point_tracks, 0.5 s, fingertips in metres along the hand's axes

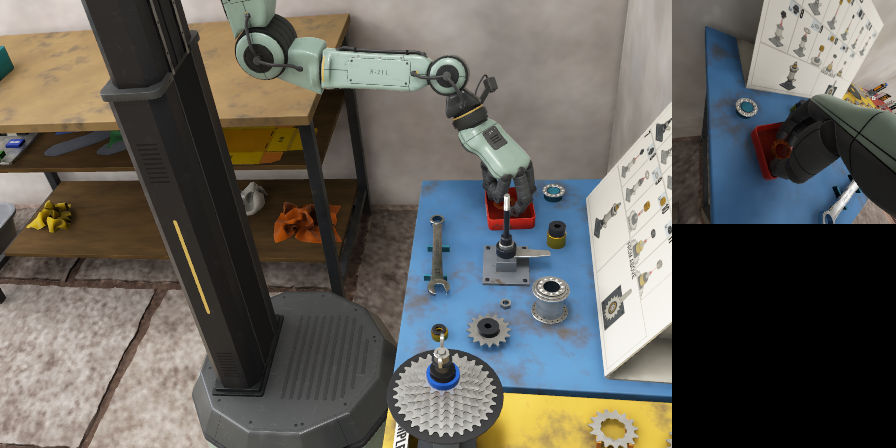R 322 -47 1321, 13 76 64, 60 45 -66, 34, tips 19 28 149, 30 81 150, 8 82 150, -14 51 68. Base. Camera 1679, -14 -77 -62
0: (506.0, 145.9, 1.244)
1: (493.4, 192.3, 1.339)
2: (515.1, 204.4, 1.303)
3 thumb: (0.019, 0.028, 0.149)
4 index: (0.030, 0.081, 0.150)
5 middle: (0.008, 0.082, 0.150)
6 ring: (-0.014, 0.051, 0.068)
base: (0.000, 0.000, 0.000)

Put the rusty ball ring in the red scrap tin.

0: (505.7, 148.1, 1.247)
1: (496.1, 195.8, 1.337)
2: (512.0, 204.6, 1.311)
3 thumb: (0.019, 0.034, 0.148)
4 index: (0.030, 0.078, 0.149)
5 middle: (0.008, 0.080, 0.149)
